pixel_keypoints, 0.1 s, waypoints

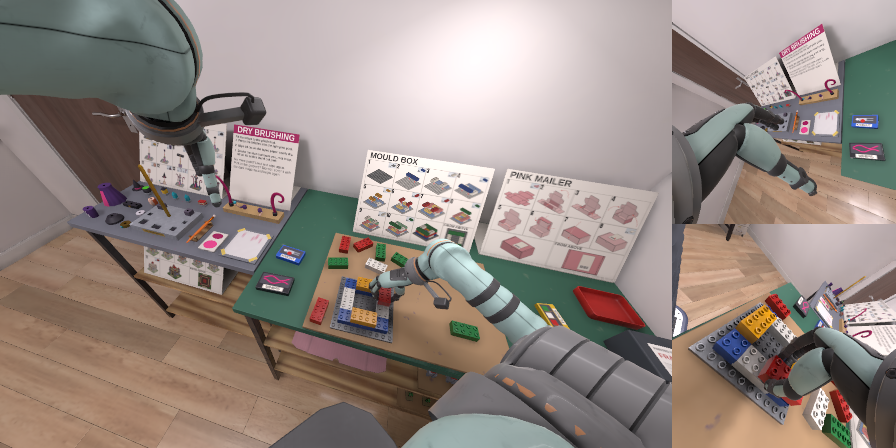R 129 195 599, -5 74 67, -98 -18 12, 27, tips 13 18 104, 18 57 105, 4 58 105. L -197 -64 349, -6 74 67, 52 60 -61, 81, tips 13 10 103, 18 -89 104, 3 -90 105. Base. Camera 596, 5 -74 -67

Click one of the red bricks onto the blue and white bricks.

R557568503553610504541605501t500501500i500499500 L342309499380463499369417499 B500500500
